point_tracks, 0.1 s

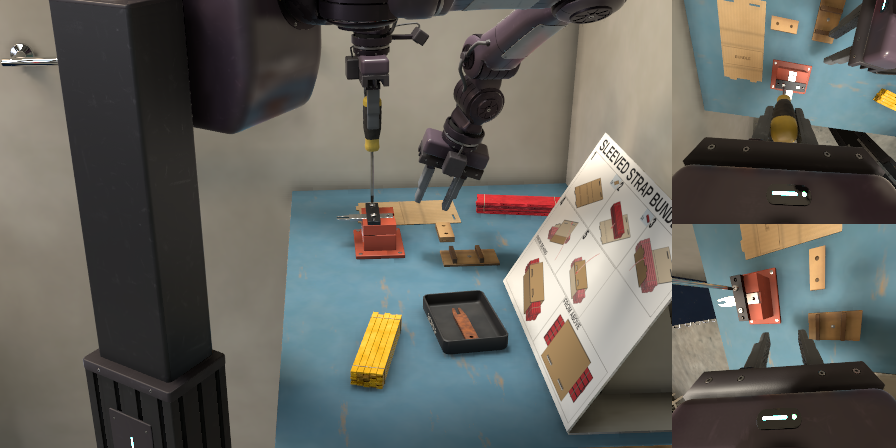R 171 -45 1570, -30 78 55, 95 27 13, 40. L 64 -188 1596, 2 92 40, 9 40 -91, 29. Base. Camera 707, -2 -92 -40
0: (457.7, 141.2, 1.504)
1: (416.2, 192.9, 1.566)
2: (448.2, 202.3, 1.574)
10: (370.4, 51.6, 1.549)
11: (372.5, 122.1, 1.574)
12: (369.0, 114.3, 1.619)
base: (0.000, 0.000, 0.000)

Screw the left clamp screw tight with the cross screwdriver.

0: (457.6, 141.2, 1.504)
1: (416.1, 192.9, 1.566)
2: (448.1, 202.2, 1.574)
10: (370.7, 51.3, 1.549)
11: (372.6, 119.4, 1.588)
12: (369.3, 116.3, 1.605)
